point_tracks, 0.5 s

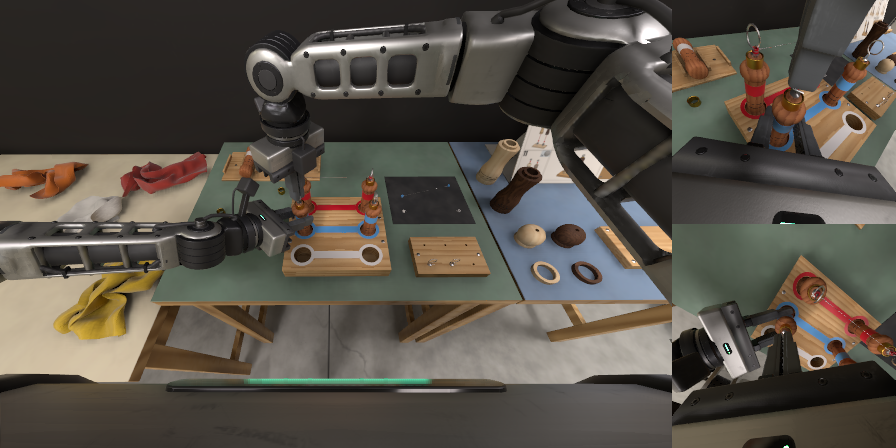R -76 -61 435, -3 60 80, 67 -58 46, 1. L -75 -18 499, 62 -24 74, 71 58 -41, 27. Base. Head 0 55. Camera 487, 0 -57 -82
0: (287.1, 134.9, 0.339)
1: (291.6, 194.2, 0.430)
2: (299.9, 188.6, 0.440)
10: (253.0, 228.8, 0.410)
11: (308.3, 221.1, 0.490)
12: (294.7, 209.2, 0.509)
base: (0.000, 0.000, 0.000)
head: (0.001, 0.959)

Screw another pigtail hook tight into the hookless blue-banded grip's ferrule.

0: (287.3, 135.4, 0.338)
1: (282.5, 193.6, 0.430)
2: (309.1, 188.5, 0.440)
10: (252.9, 228.8, 0.409)
11: (304.2, 217.4, 0.494)
12: (298.4, 212.3, 0.503)
